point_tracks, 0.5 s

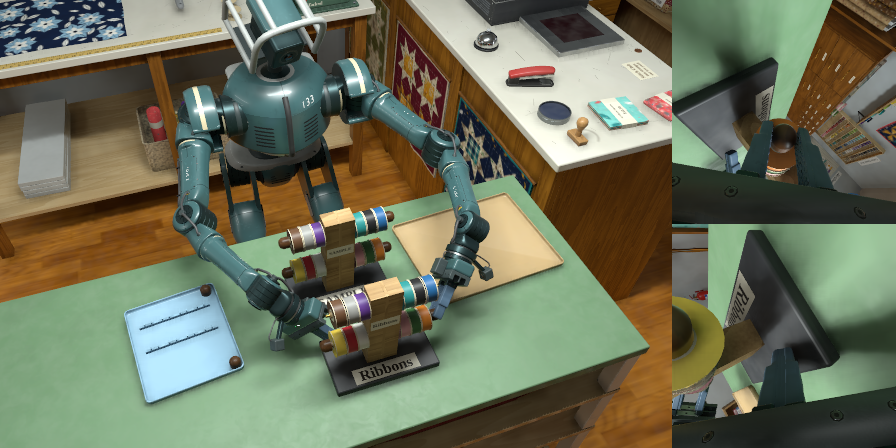R 2 262 1382, 75 56 37, -64 43 64, 0. L 219 194 1345, -42 90 -16, 19 -8 -98, 25. Base. Camera 1219, -1 -69 -73
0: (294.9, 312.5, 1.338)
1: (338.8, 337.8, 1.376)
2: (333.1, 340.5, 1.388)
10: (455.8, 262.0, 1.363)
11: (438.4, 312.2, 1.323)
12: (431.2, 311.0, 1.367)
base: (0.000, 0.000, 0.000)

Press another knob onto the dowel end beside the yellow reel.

0: (297.6, 317.8, 1.351)
1: (340.0, 343.3, 1.391)
2: (334.2, 345.8, 1.404)
10: (452.6, 265.3, 1.361)
11: (433.1, 315.1, 1.326)
12: (427.6, 314.0, 1.360)
base: (0.000, 0.000, 0.001)
